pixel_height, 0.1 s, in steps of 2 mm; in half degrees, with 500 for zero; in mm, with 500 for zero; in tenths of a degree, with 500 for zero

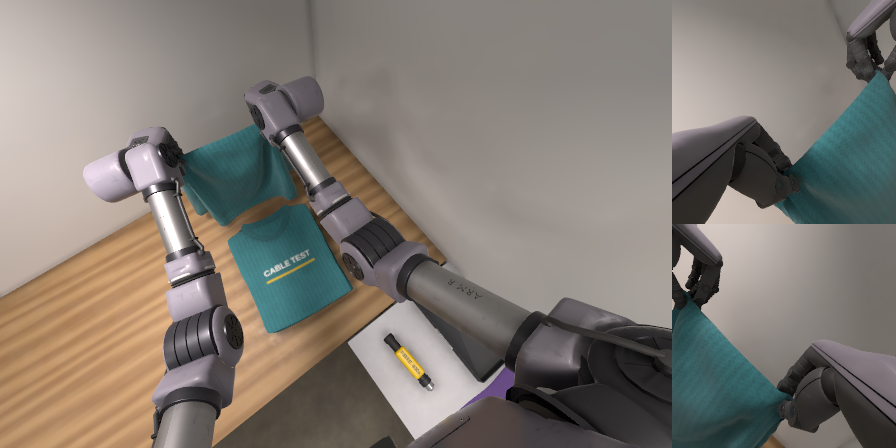R -189 596 511, -20 97 15, -70 -25 67, 2, tips 8 37 123, 21 51 126, 5 57 126, -11 47 122, -28 48 109. L -381 597 406, -2 97 25, 20 25 -95, 2, tips 19 -33 125, 21 -51 126, 5 -49 126, -11 -45 121, -28 -48 110. Base. Camera 1736, 0 93 36, 100 0 0

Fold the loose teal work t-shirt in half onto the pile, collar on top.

R261120570500500500498t513537481i498476488m500488493r500500500l500500500 L177156569500500500498t501459480i498524488m500512493r501503498l500499500 B498500500
